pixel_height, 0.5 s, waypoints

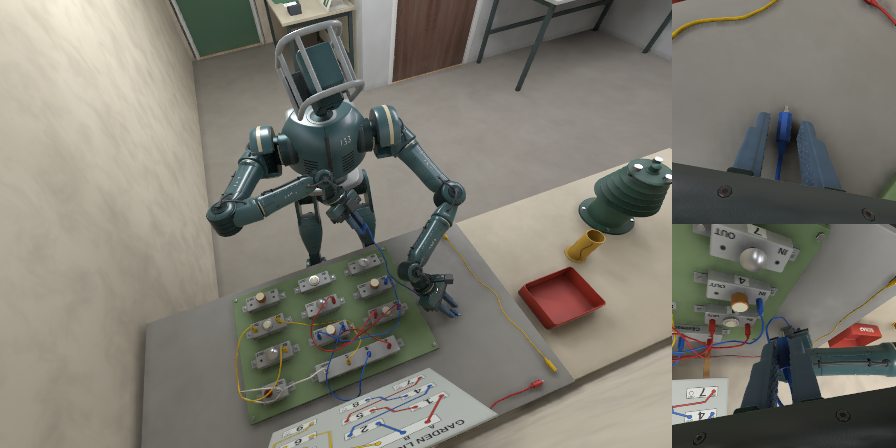R 13 796 563, 53 75 -39, 59 0 81, 12. L 296 983 354, 67 65 -36, -47 0 -89, 27. Base. Camera 1005, -7 80 59, 100 9 0

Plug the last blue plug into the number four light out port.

R360228209501500500488 L450310012500500500500 B500500500
